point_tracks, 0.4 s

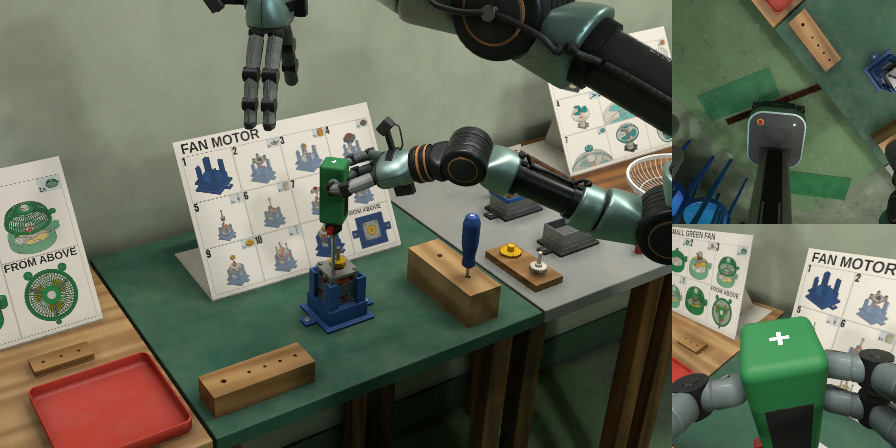R -3 -75 1502, -87 12 48, 39 -44 81, 38, tips 0 -28 128, 12 26 132, -12 28 132. L -74 -160 1126, 1 88 48, 21 -47 86, 126, tips 0 75 145, 12 -74 147, -12 -74 147. Base. Camera 964, 1 -87 -49
0: (399.0, 166.7, 1.444)
1: (326.5, 184.6, 1.479)
2: (340.2, 170.8, 1.525)
3: (0.000, -0.028, 0.128)
4: (0.012, 0.026, 0.132)
5: (-0.012, 0.028, 0.132)
10: (270.9, -2.8, 1.068)
11: (290.0, 74.1, 1.188)
12: (258.6, 116.0, 1.063)
13: (0.000, 0.075, 0.145)
14: (0.012, -0.074, 0.147)
15: (-0.012, -0.074, 0.147)
base: (0.000, 0.000, 0.000)

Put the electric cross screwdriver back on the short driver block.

0: (400.5, 164.2, 1.451)
1: (329.5, 183.2, 1.486)
2: (337.8, 173.1, 1.521)
3: (0.000, -0.015, 0.124)
4: (0.012, 0.012, 0.124)
5: (-0.012, 0.012, 0.126)
10: (269.9, -2.6, 1.069)
11: (289.2, 74.2, 1.189)
12: (257.7, 116.1, 1.064)
